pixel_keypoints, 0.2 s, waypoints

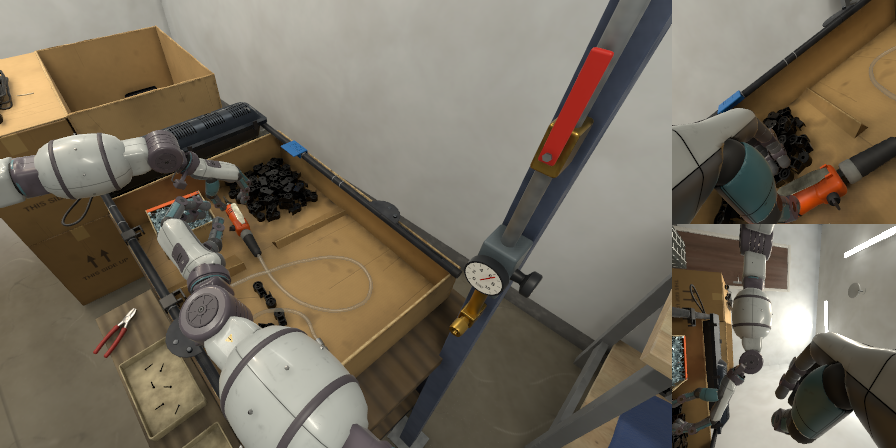R -252 -11 724, 13 -46 88, -81 -56 -18, 15, tips 21 40 153, 30 76 155, 6 76 154. L -313 -68 1107, 4 67 74, -85 41 -32, 41, tips 22 -28 153, 30 -89 155, 6 -88 154. Camera 853, 0 -69 -72

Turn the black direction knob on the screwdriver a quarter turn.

R342538500381499501364482499t500500500i500500499m500500499 L389444539389493534409480536t500501500i500500500m500501500
